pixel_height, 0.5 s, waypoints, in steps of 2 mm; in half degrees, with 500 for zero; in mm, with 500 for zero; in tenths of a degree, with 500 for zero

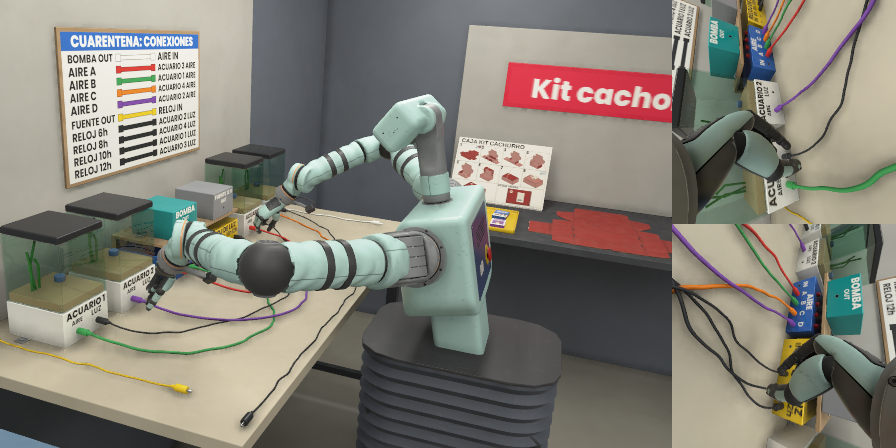R -176 590 1759, -17 88 44, -84 10 -53, 9, tips 12 24 104, 13 55 105, 6 37 62. L -362 590 1218, -43 87 -24, 33 -9 -94, 9, tips 13 -24 104, 13 -55 106, 6 -37 62. Base. Camera 1501, 2 30 95, 100 -7 0

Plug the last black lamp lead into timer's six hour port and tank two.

R299224452490563505501t500499500i500500500m500500499 L149331451512436496501t500500500i500500500m499500500 B500500500
